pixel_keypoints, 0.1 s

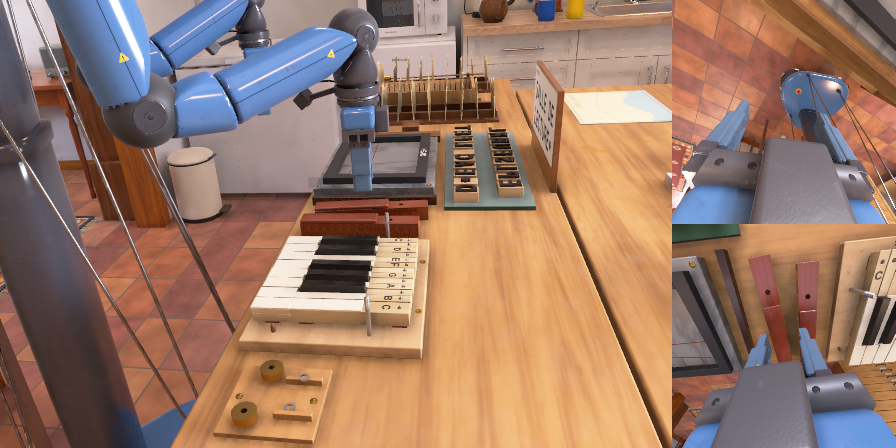R 45 -75 924, 9 90 42, -9 43 -90, 42. L -161 -264 1245, 9 90 43, 17 41 -90, 94. Base. Camera 1294, -9 -90 -43

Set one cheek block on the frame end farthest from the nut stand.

R522331516528427516527447517 L418235500 B500500500
